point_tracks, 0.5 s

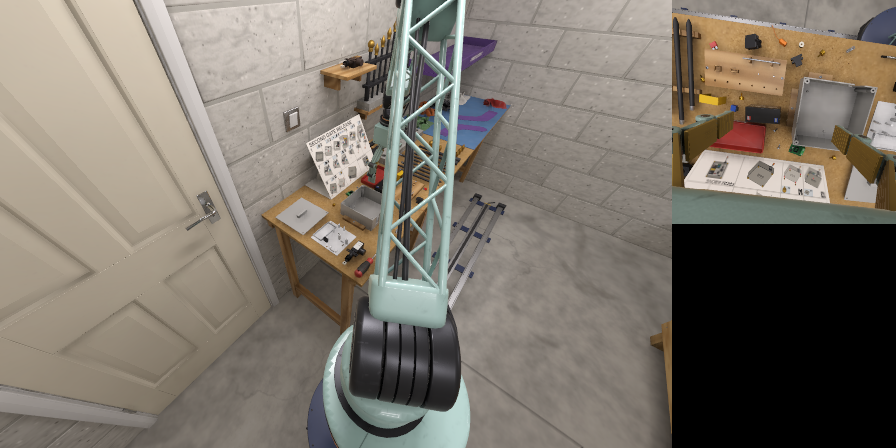R 220 -244 1142, 1 67 74, -64 57 -52, 176. Base. Head -51 47. Camera 1652, 0 -68 -73
0: (385.4, 148.5, 1.053)
1: (392.3, 162.1, 1.192)
2: (370.0, 181.5, 1.091)
base: (0.000, 0.000, 0.000)
head: (-0.883, 0.820)

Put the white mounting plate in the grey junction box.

0: (368.3, 158.4, 0.998)
1: (377.4, 172.0, 1.138)
2: (352.5, 192.8, 1.035)
